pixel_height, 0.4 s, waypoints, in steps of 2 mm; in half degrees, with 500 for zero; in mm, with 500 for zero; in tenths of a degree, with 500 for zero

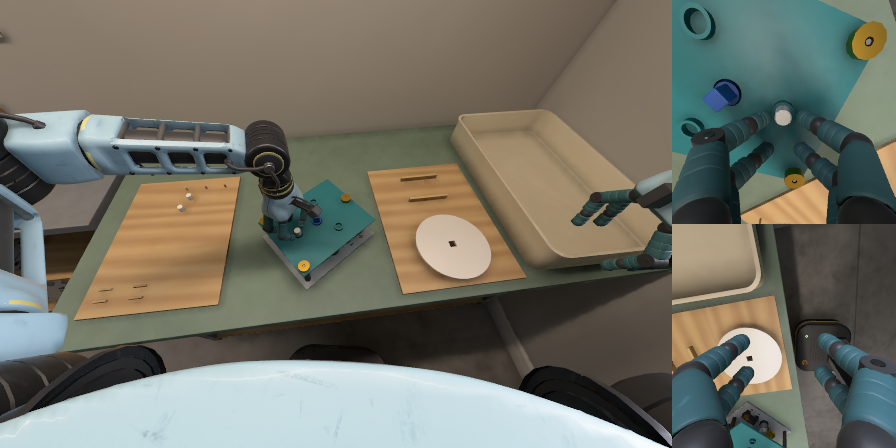R 432 312 173, 1 100 0, -3 0 -100, 63, tips 19 -40 131, 19 40 131, -19 40 131, -19 -40 131. L -110 450 288, -1 100 0, -50 0 -87, 23, tips 19 19 131, 19 -20 131, -19 -18 131, -19 18 131. Base. Camera 1350, 0 84 55, 100 0 0

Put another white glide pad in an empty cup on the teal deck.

R607240519500500500501t500499500i500500500m500501501r500500500 L282220460500487500502t500501500i500500500m500499500r500502500
